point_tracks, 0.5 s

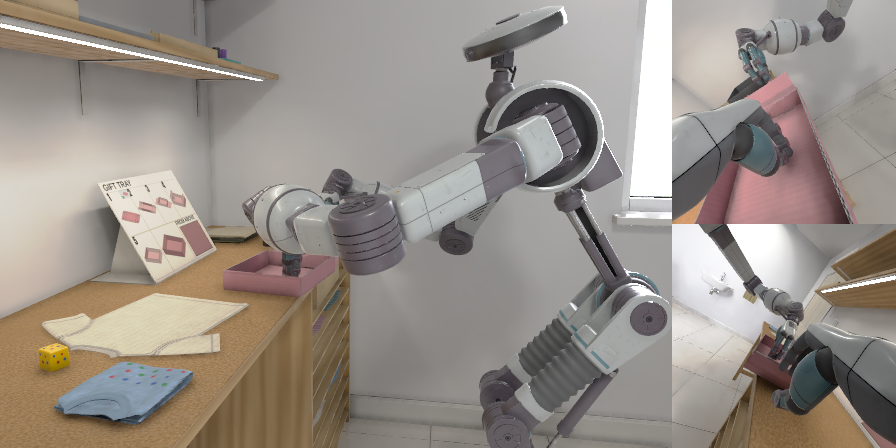R -41 30 1802, -16 93 -35, -28 -38 -88, 36, tips 21 30 153, 30 86 154, 6 86 154. L -119 136 1569, 3 95 32, -19 32 -93, 0, tips 18 -57 150, 30 -64 154, 4 -61 153. Base. Camera 428, 0 -98 -17
0: (328.0, 197.1, 1.844)
1: (324.4, 236.1, 1.827)
2: (319.0, 229.5, 1.777)
3: (0.021, 0.030, 0.153)
4: (0.030, 0.086, 0.154)
5: (0.006, 0.086, 0.154)
10: (287.8, 231.7, 1.531)
11: (289.3, 275.8, 1.560)
12: (291.3, 272.8, 1.578)
13: (0.018, -0.057, 0.150)
14: (0.030, -0.064, 0.154)
15: (0.004, -0.061, 0.153)
base: (0.000, 0.000, 0.000)

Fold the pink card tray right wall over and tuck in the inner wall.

0: (324.6, 203.3, 1.820)
1: (321.0, 242.9, 1.803)
2: (315.3, 236.4, 1.754)
3: (0.022, 0.029, 0.153)
10: (288.1, 234.3, 1.532)
11: (289.7, 278.4, 1.561)
12: (291.6, 275.4, 1.579)
13: (0.025, -0.083, 0.137)
14: (0.029, -0.041, 0.143)
15: (0.006, -0.053, 0.149)
